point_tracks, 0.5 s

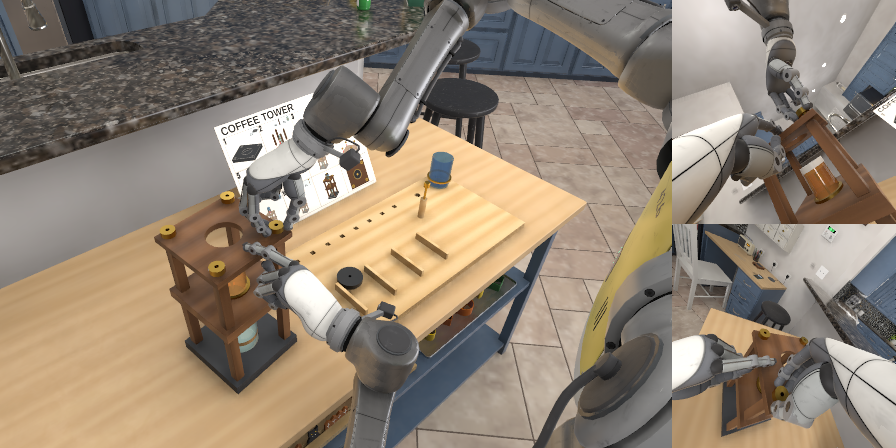R -98 0 785, -2 75 66, -98 10 -15, 19, tips 15 32 135, 26 67 136, 7 69 135, -11 43 71. L -119 101 777, -76 7 64, 41 83 39, 0, tips 27 -85 102, 31 -119 131, 5 -44 70, -11 -40 63. Base. Camera 836, 2 -76 -65
0: (270.3, 161.7, 0.707)
1: (287.0, 221.9, 0.788)
2: (262.9, 224.2, 0.783)
3: (0.015, 0.032, 0.135)
4: (0.026, 0.067, 0.136)
5: (0.007, 0.069, 0.135)
6: (-0.011, 0.043, 0.071)
10: (316.3, 286.7, 0.700)
11: (264.5, 290.2, 0.781)
12: (258.7, 280.7, 0.773)
13: (0.027, -0.085, 0.102)
14: (0.031, -0.119, 0.131)
15: (0.005, -0.044, 0.070)
16: (-0.011, -0.040, 0.063)
base: (0.000, 0.000, 0.000)

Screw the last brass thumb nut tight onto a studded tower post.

0: (269.7, 161.8, 0.709)
1: (280.7, 222.7, 0.788)
2: (268.4, 223.9, 0.785)
3: (0.019, 0.068, 0.120)
4: (0.023, 0.049, 0.129)
5: (0.006, 0.054, 0.129)
6: (-0.011, 0.043, 0.065)
10: (315.4, 287.9, 0.703)
11: (264.3, 292.4, 0.784)
12: (258.5, 282.8, 0.776)
13: (0.028, -0.085, 0.102)
14: (0.030, -0.098, 0.137)
15: (0.006, -0.043, 0.069)
16: (-0.011, -0.040, 0.064)
